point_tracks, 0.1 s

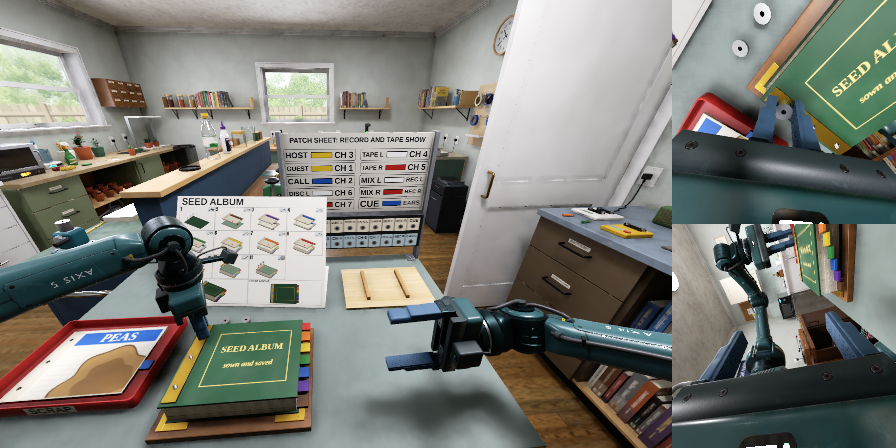R 94 185 368, -100 9 -4, 6 90 42, 96. L -271 210 471, 2 90 44, 53 36 -77, 19. Base. Camera 475, 0 -90 -43
0: (468.0, 331.9, 0.373)
1: (396.0, 313.0, 0.344)
2: (392.7, 363.9, 0.393)
10: (183.1, 279.8, 0.418)
11: (202.1, 333.7, 0.456)
12: (200.4, 320.1, 0.486)
base: (0.000, 0.000, 0.000)

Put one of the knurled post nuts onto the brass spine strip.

0: (467.6, 331.8, 0.374)
1: (395.7, 312.9, 0.344)
2: (392.5, 363.8, 0.394)
10: (184.9, 280.9, 0.422)
11: (202.7, 333.8, 0.461)
12: (201.3, 321.9, 0.487)
base: (0.000, 0.000, -0.001)
